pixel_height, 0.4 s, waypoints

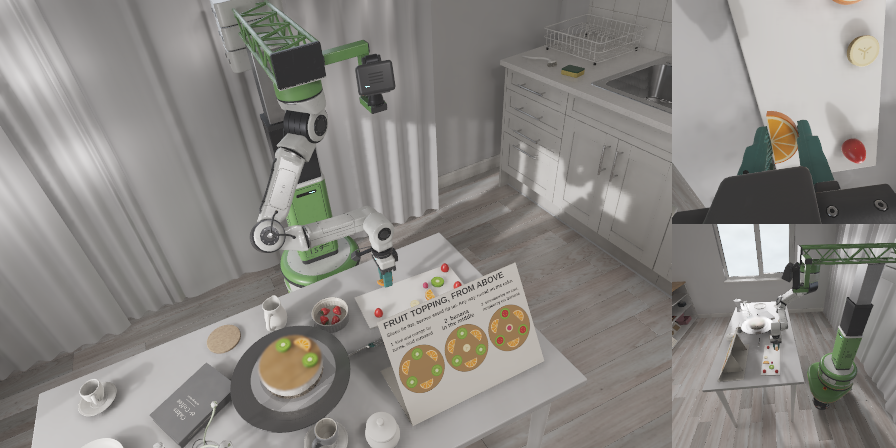R -12 1129 1134, 0 100 0, 30 0 -95, 28. Base. Camera 1199, -10 60 79, 99 16 0

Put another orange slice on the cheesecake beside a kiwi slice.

R360296126501499500499 B500500500
